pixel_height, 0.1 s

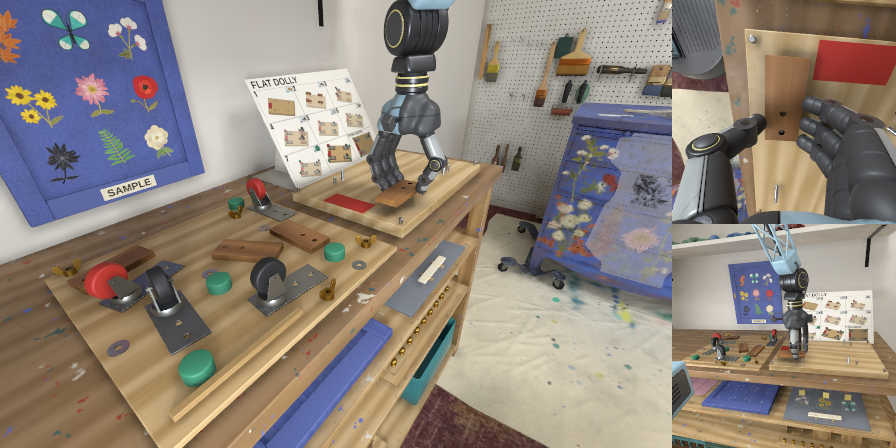R 140 249 633, 1 100 0, -79 1 62, 44, tips 0 -36 176, 30 32 177, 0 31 178, -30 30 178. Base. Camera 321, -2 48 88, 100 4 0

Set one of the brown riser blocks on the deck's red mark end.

R405182065500500500485t500523493i500488497m500487497r500487497
